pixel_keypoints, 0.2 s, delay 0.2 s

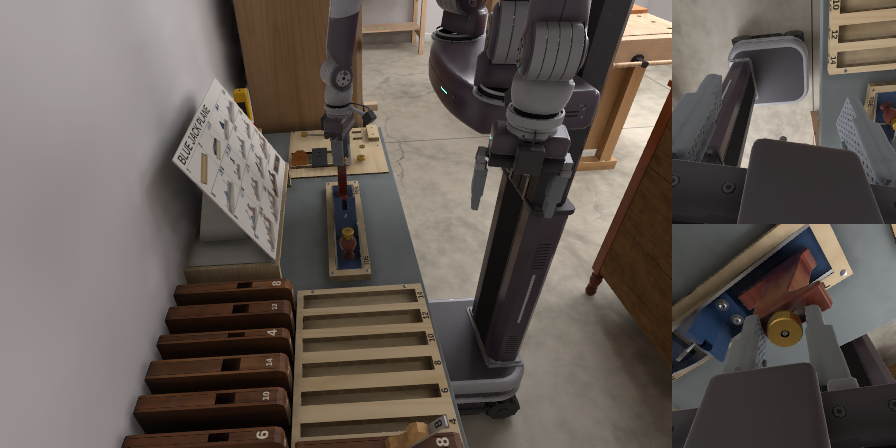R 14 -180 1161, 5 78 62, 36 -60 72, 34. L 267 -32 657, 4 78 63, -97 -12 21, 94. Base. Camera 716, -5 -78 -62

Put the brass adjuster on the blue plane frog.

R501321490500393490507378490 L692360500635461500713473500 B500500500
